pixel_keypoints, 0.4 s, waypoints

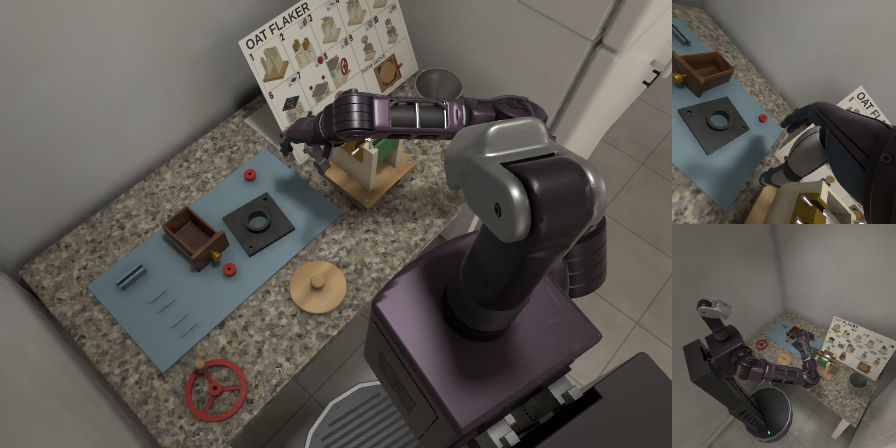R -60 -122 1022, -1 48 88, -82 -51 27, 66, tips 12 0 105, 20 79 106, 6 79 106, -8 34 56, -18 33 50. Base. Camera 1001, 0 -50 -87

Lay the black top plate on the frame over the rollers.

R410417556439482552398457547t500497500i500501500m499503500r500500500l501500499
